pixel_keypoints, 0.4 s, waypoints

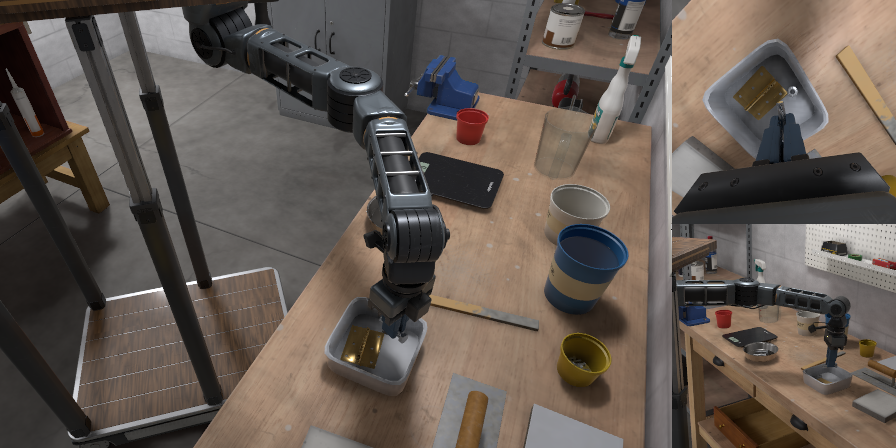R 98 171 814, -3 69 72, 76 -45 47, 8. Camera 1628, -1 -74 -67

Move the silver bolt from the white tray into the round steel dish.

R566497543552573539560566533
